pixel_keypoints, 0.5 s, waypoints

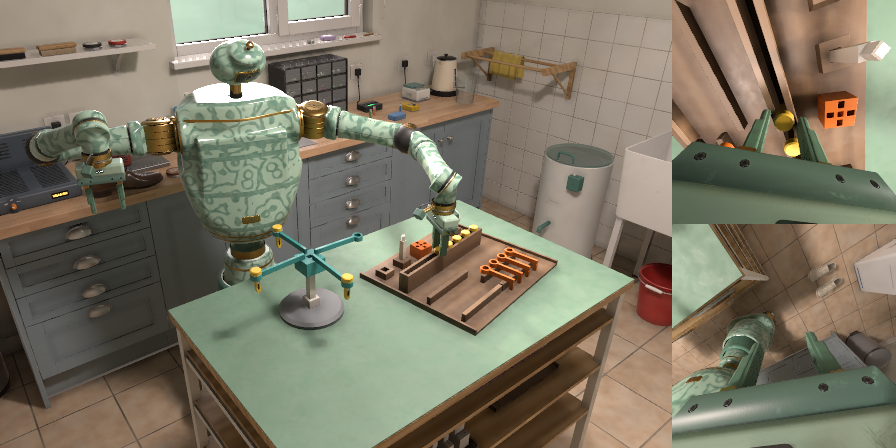R -592 -46 1451, 0 88 48, -95 16 -28, 60. L 302 70 1631, 0 88 47, -28 -45 85, 37. Base. Camera 904, -1 -88 -47

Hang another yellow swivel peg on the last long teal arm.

R264408501289469500257475500 L605474497600526487603532507 B500500500
